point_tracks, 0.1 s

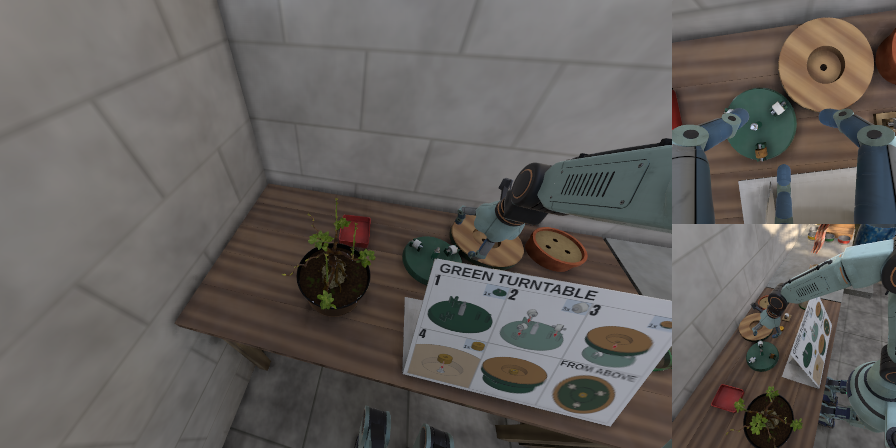R 366 28 613, 11 34 94, 64 69 -32, 89, tips 0 -53 147, 45 26 146, -46 26 146. Base. Camera 644, 0 -66 -75
0: (500.9, 217.4, 0.500)
1: (458.4, 219.4, 0.630)
2: (493.3, 249.1, 0.595)
3: (0.000, -0.053, 0.147)
4: (0.045, 0.026, 0.146)
5: (-0.046, 0.026, 0.146)
base: (0.000, 0.000, 0.000)

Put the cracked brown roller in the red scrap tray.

0: (493.0, 217.2, 0.484)
1: (449.1, 216.4, 0.613)
2: (486.4, 244.8, 0.586)
4: (0.046, 0.027, 0.146)
